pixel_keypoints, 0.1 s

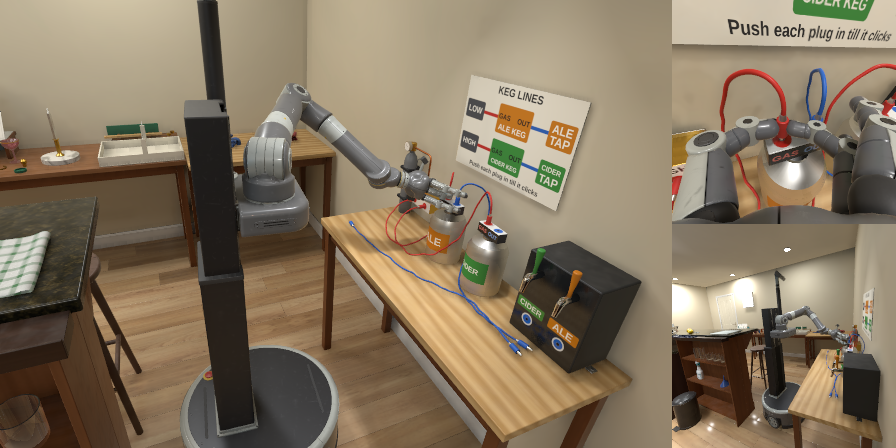R 419 -116 1521, 96 22 19, 7 45 -89, 8, tips 0 -18 157, 30 94 176, 0 13 160, -30 94 176. Base. Camera 1610, 4 -88 -47

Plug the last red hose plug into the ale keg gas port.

R582442502611452498612455505t500515491i500500500m500476484r500500500 B500500500
